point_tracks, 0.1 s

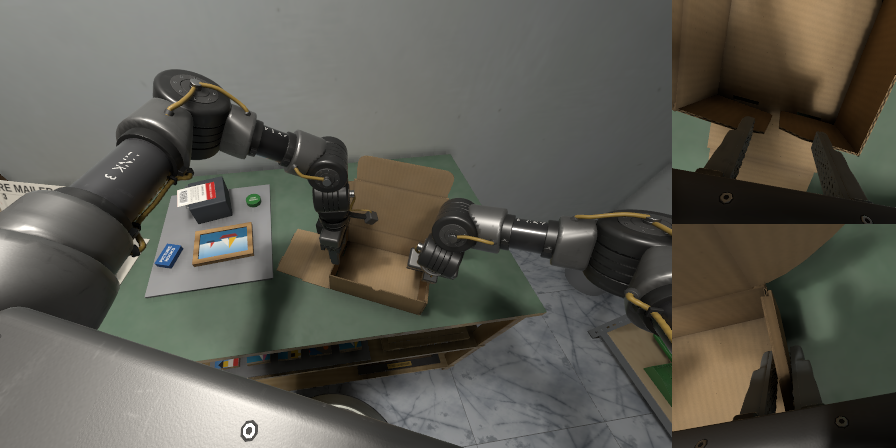R 246 121 753, 18 28 94, 95 21 -25, 14. L 7 69 744, 8 62 78, -27 76 -59, 57. Base. Head 15 52. Camera 1515, 0 -62 -79
0: (432.8, 260.9, 0.640)
1: (419.7, 266.2, 0.757)
2: (432.7, 269.4, 0.749)
10: (334.1, 220.4, 0.651)
11: (333.7, 261.0, 0.722)
12: (341.4, 237.3, 0.767)
base: (0.000, 0.000, 0.000)
head: (0.263, 0.907)

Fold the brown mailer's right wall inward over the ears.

0: (430.2, 262.8, 0.651)
1: (419.1, 267.8, 0.768)
2: (430.7, 270.6, 0.760)
10: (333.7, 221.9, 0.657)
11: (333.2, 262.3, 0.727)
12: (340.9, 238.6, 0.773)
